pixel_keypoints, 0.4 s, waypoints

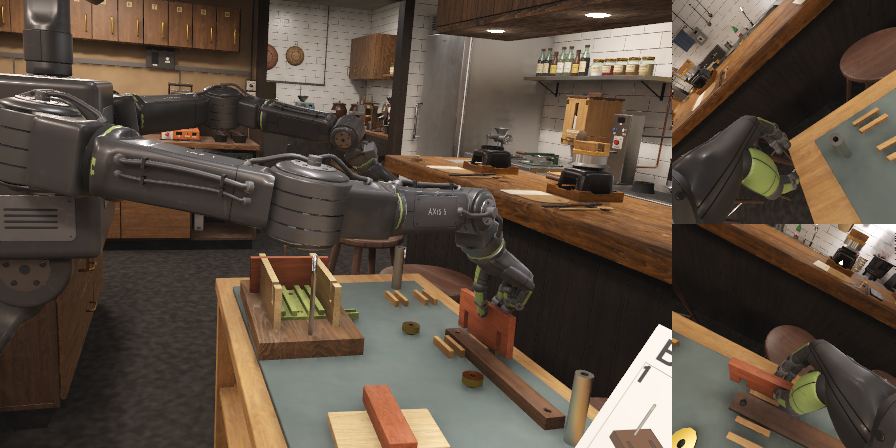R 260 144 962, -14 88 46, 95 -1 30, 7, tips 15 35 124, 25 56 126, 6 57 125, -10 40 61, -21 40 55. L 116 -6 1312, -7 97 22, -95 0 -30, 36, tips 15 -21 125, 24 -72 125, 6 -73 125, -10 -40 66, -21 -39 59. Base. Camera 422, 7 -97 -22

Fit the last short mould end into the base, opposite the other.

R650458484622557480631555483t502520492i497490496m500492496r500500497l500501497 L554417500536495499561495501t500500500i500499500r500500500l500500500 B500500500
